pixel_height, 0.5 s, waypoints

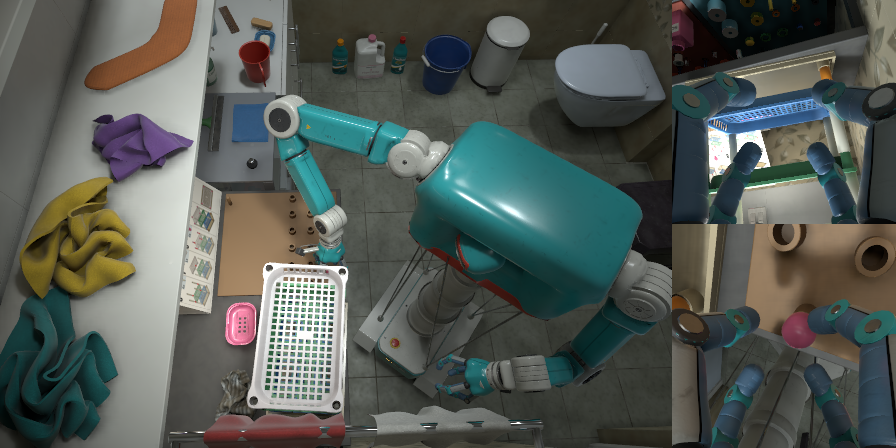R 1 1244 426, 0 95 -30, 51 26 82, 45, tips 0 -29 123, 29 0 123, 0 29 123, -29 0 123. L 287 1117 98, -65 76 1, 39 34 -85, 50, tips 0 32 123, 32 0 123, 0 -32 123, -32 0 123. Base. Camera 1316, 1 91 42, 100 -1 0

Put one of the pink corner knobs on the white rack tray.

R330269054500500500470t500516500i485500500m500484500r517500500 L445378200500500500501t500500500i500500500m500499500r501500500 B500500500
